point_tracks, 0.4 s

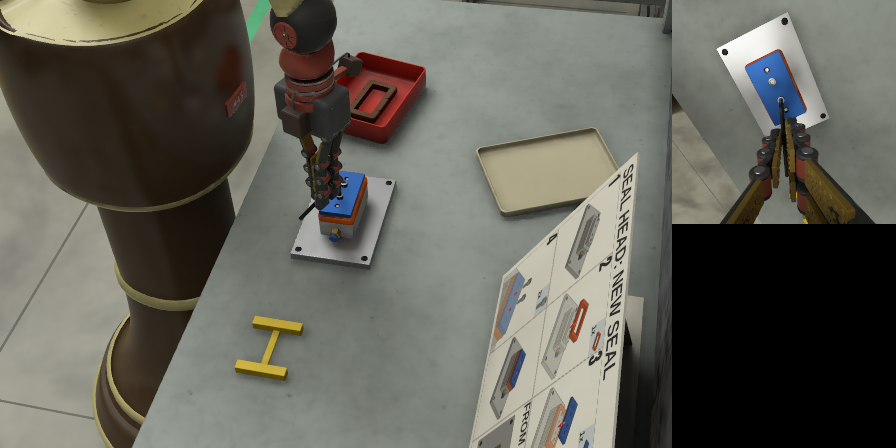R -19 -49 1422, 7 73 68, 79 37 -48, 4. Camera 1945, -8 -69 -72
0: (313.7, 120.9, 1.340)
1: (314.5, 185.5, 1.427)
2: (328.0, 191.6, 1.416)

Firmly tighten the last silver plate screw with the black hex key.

0: (306.9, 113.8, 1.350)
1: (310.2, 176.2, 1.441)
2: (314.6, 185.0, 1.427)
